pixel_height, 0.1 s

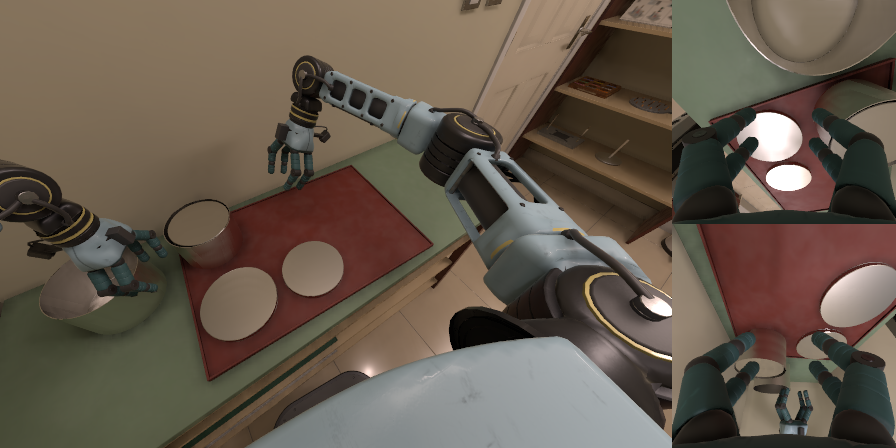R -123 379 451, -37 89 -28, 63 2 -78, 58, tips 19 -37 131, 19 37 131, -19 37 131, -19 -37 131. L -368 414 212, 11 99 3, -19 -1 98, 57, tips 19 37 131, 19 -37 131, -19 -37 131, -19 37 131. Base. Camera 565, 0 78 62, 100 0 0

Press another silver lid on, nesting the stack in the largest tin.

R290183174500485499501t500500500i500500500m500500500r500500500 L172271145502477493501t500500500m500500500r500500500 B500500500
